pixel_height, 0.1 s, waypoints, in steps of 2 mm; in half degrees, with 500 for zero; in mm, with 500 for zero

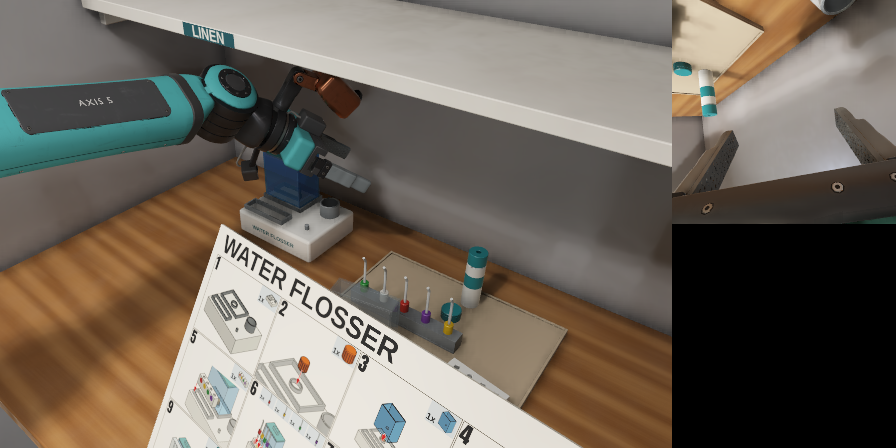R 24 413 770, 81 54 21, -25 0 97, 101. Camera 1456, 0 56 83, 100 0 0

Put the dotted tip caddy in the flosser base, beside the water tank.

R400211511499586504500
